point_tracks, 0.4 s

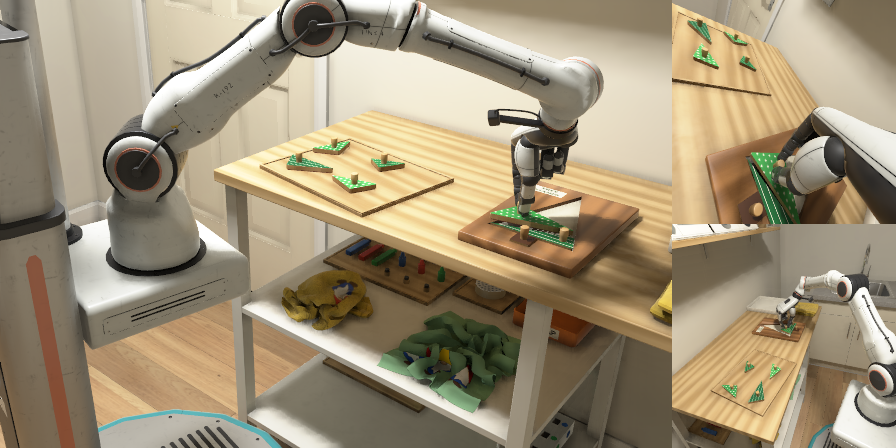R 351 -42 1397, 0 90 44, 4 -44 89, 1, tips 22 51 177, 23 82 178, 9 64 89, -14 61 79, -31 59 72. Camera 639, 1 -90 -44
0: (529.3, 140.3, 1.344)
1: (523.1, 203.1, 1.388)
2: (521.0, 198.4, 1.407)
3: (0.022, 0.051, 0.177)
4: (0.023, 0.082, 0.178)
5: (0.009, 0.064, 0.089)
6: (-0.014, 0.061, 0.079)
7: (-0.031, 0.059, 0.072)

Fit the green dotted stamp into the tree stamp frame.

0: (529.3, 140.8, 1.345)
1: (523.7, 203.3, 1.390)
2: (521.3, 198.8, 1.408)
3: (0.023, 0.060, 0.174)
4: (0.024, 0.073, 0.175)
6: (-0.015, 0.061, 0.080)
7: (-0.030, 0.059, 0.073)
